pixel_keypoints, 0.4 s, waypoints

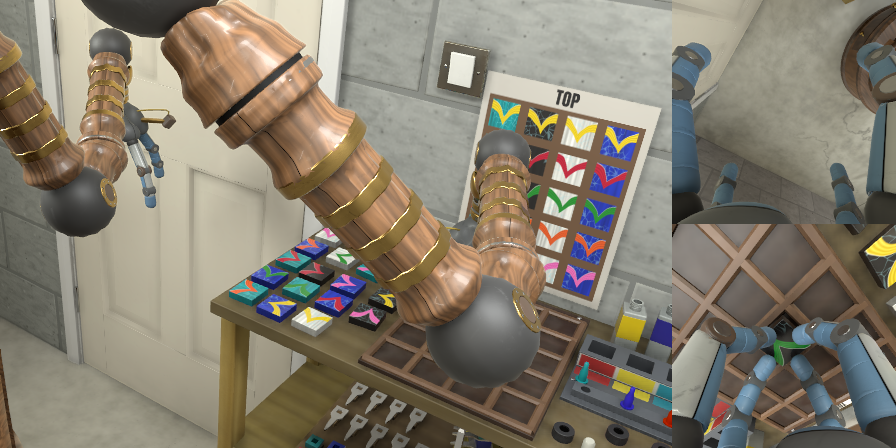R 219 152 1136, -10 89 44, 51 -34 79, 32, tips 0 -26 177, 27 0 178, 0 26 177, -27 -1 178. L -464 -87 1446, -10 89 44, 78 34 -52, 195, tips 0 110 179, 110 0 179, 0 -110 179, -110 0 179. Base. Camera 1461, 10 -89 -44

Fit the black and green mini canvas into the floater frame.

R642544504625645509633629499t500510495i482500491m500484492r518501491 L280358500314462500252415500 B500500500
